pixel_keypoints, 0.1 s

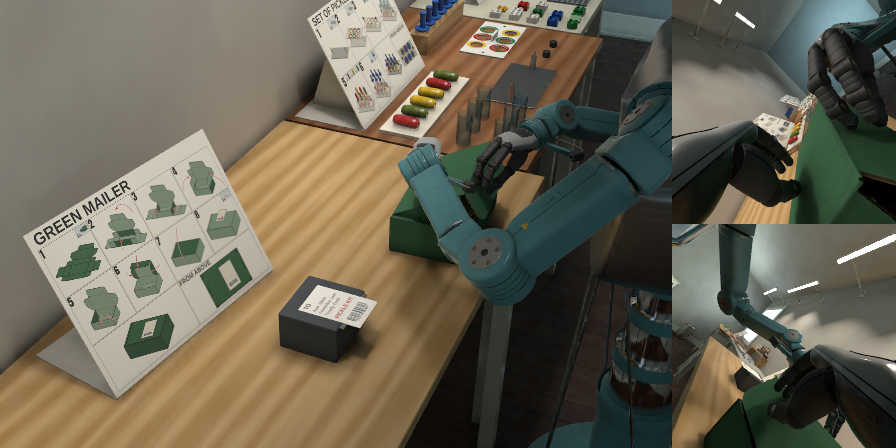R 292 -76 1767, -54 84 1, -54 -34 -77, 16, tips 15 32 124, 21 62 126, 4 62 125. L 180 -93 1814, 4 47 88, -7 88 -47, 21, tips 14 -29 124, 21 -65 126, 4 -65 126. Base. Camera 1912, 0 -83 -55

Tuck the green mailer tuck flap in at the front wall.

R683361500654446502644434499t500500500i500499500m500503502 L593379501590444500590414501t502504501i500500500m500500500
